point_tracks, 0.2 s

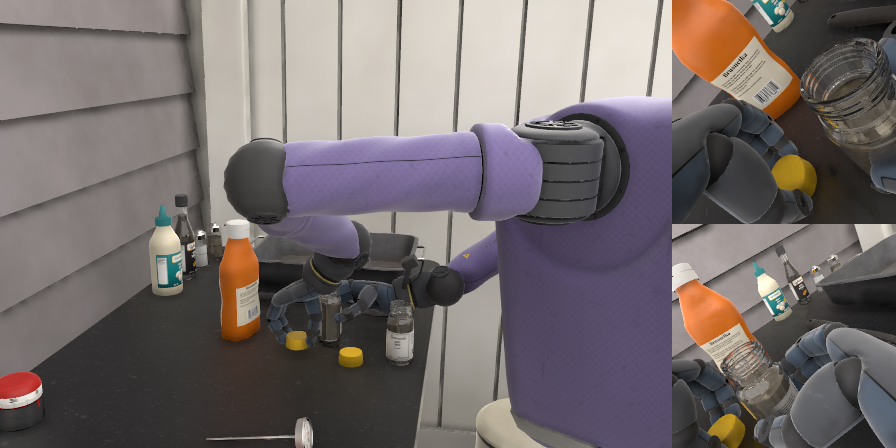R -7 153 1136, -79 46 -41, -55 -23 80, 35, tips 17 13 105, 26 63 107, 7 63 107. L -66 186 1080, -1 97 24, 92 10 -38, 29, tips 17 -15 106, 26 -59 106, 7 -60 106. Camera 488, 1 -97 -26
0: (382.8, 276.6, 1.185)
1: (339.8, 315.9, 1.114)
2: (322.7, 305.4, 1.158)
3: (0.017, 0.013, 0.105)
4: (0.026, 0.063, 0.107)
5: (0.007, 0.063, 0.107)
10: (294.8, 265.7, 1.051)
11: (308.5, 337.0, 1.071)
12: (282.0, 331.9, 1.090)
13: (0.017, -0.015, 0.106)
14: (0.026, -0.059, 0.106)
15: (0.007, -0.060, 0.106)

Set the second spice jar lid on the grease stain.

0: (383.1, 276.9, 1.185)
1: (337.8, 315.0, 1.120)
2: (325.1, 307.2, 1.153)
3: (0.018, 0.023, 0.104)
4: (0.026, 0.056, 0.105)
5: (0.007, 0.058, 0.106)
10: (294.6, 272.0, 1.054)
11: (304.5, 342.2, 1.076)
12: (285.7, 338.4, 1.090)
13: (0.018, -0.025, 0.105)
14: (0.026, -0.052, 0.104)
15: (0.007, -0.056, 0.105)
